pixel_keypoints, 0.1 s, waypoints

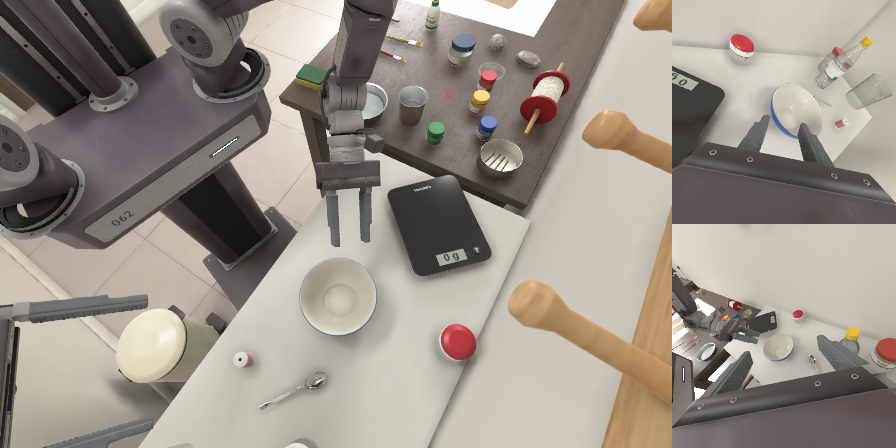R -208 143 342, 83 -1 56, 24 91 -34, 110. L 28 26 630, 5 98 21, -94 12 -32, 50. Camera 690, -9 -43 -90

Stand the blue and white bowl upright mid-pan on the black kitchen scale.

R141753500 L515436484507536480540523487
